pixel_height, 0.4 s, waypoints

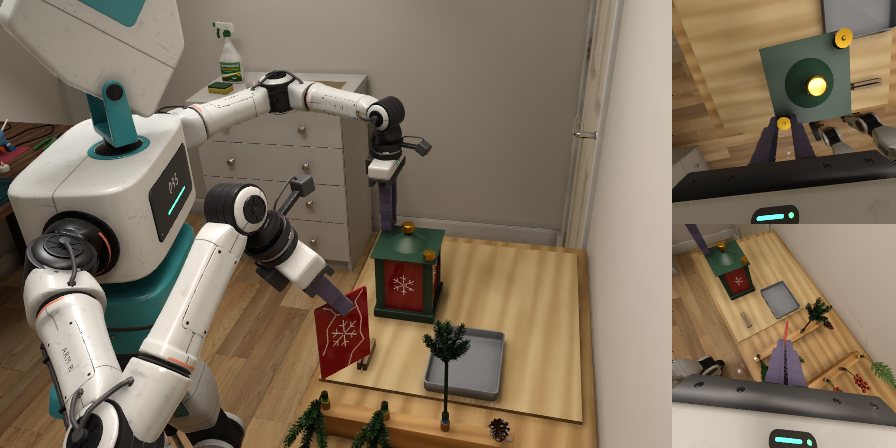R -33 588 772, 45 84 31, 58 -1 -82, 2. L 70 736 1259, 0 100 0, -35 0 -94, 22. Base. Camera 924, -3 50 86, 100 7 0

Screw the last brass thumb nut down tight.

R340303336500500500498 L388221188500609500478 B500500500
